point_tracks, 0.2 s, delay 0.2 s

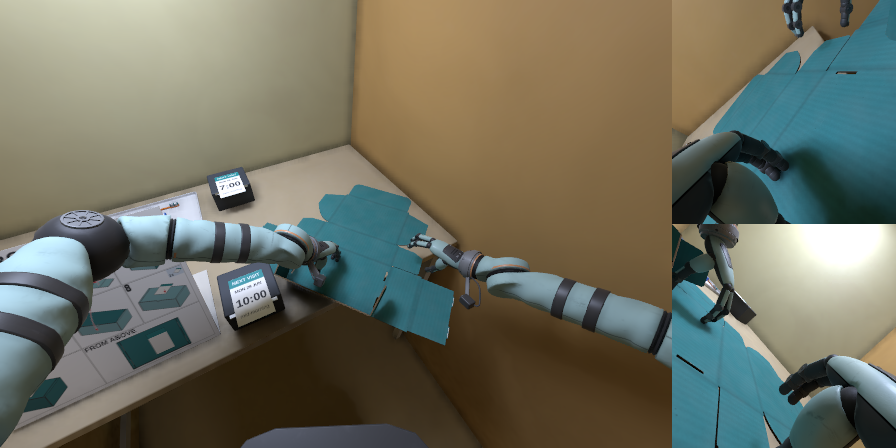R 219 86 670, -35 29 89, -55 -83 6, 63, tips 13 1 105, 18 77 105, 3 77 105. L -23 114 677, 0 69 73, -60 58 -55, 62, tips 12 -1 105, 18 -77 106, 4 -76 105. Base. Head -2 40. Camera 1383, 0 -69 -72
0: (454.2, 246.1, 0.563)
1: (428.3, 269.4, 0.668)
2: (410.1, 242.8, 0.672)
3: (0.013, 0.001, 0.105)
4: (0.018, 0.077, 0.105)
5: (0.003, 0.077, 0.105)
10: (324.5, 236.7, 0.590)
11: (316.0, 277.2, 0.655)
12: (335.5, 256.0, 0.700)
13: (0.012, -0.001, 0.105)
14: (0.018, -0.077, 0.106)
15: (0.004, -0.076, 0.105)
base: (0.000, 0.000, 0.000)
head: (-0.034, 0.695)

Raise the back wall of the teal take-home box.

0: (447.5, 253.5, 0.589)
1: (423.6, 275.0, 0.693)
2: (406.0, 249.3, 0.698)
3: (0.013, 0.002, 0.105)
5: (0.003, 0.076, 0.105)
10: (323.8, 240.1, 0.595)
11: (316.0, 279.6, 0.661)
12: (334.9, 258.6, 0.705)
13: (0.016, -0.004, 0.105)
14: (0.018, -0.076, 0.106)
15: (0.005, -0.078, 0.106)
